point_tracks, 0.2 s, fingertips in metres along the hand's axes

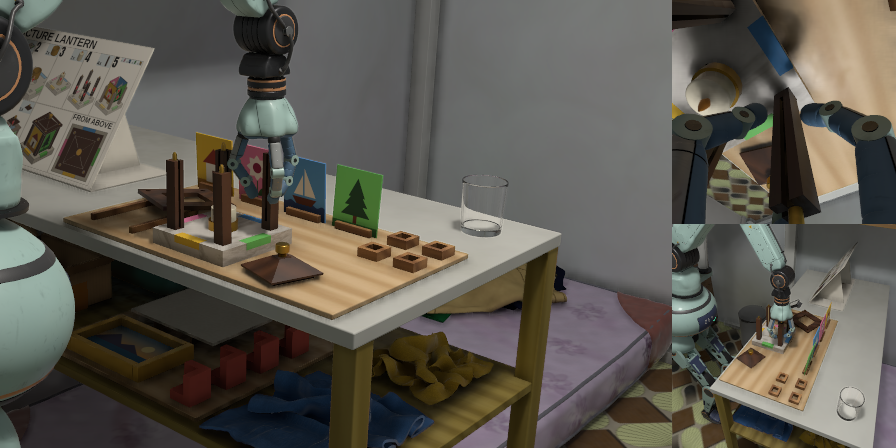R -107 -53 1525, -1 96 29, 98 6 -18, 34, tips 0 -24 146, 21 12 146, -23 14 146. Base. Camera 1298, 4 -95 -30
0: (266.1, 114.4, 1.490)
1: (250.7, 188.7, 1.530)
2: (283.8, 190.6, 1.520)
3 thumb: (0.000, -0.024, 0.146)
4 index: (0.021, 0.012, 0.146)
5 middle: (-0.023, 0.014, 0.146)
base: (0.000, 0.000, 0.000)

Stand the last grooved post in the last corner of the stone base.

0: (266.1, 114.4, 1.490)
1: (250.8, 188.7, 1.530)
2: (283.6, 190.6, 1.520)
3 thumb: (0.000, -0.025, 0.146)
5 middle: (-0.021, 0.012, 0.146)
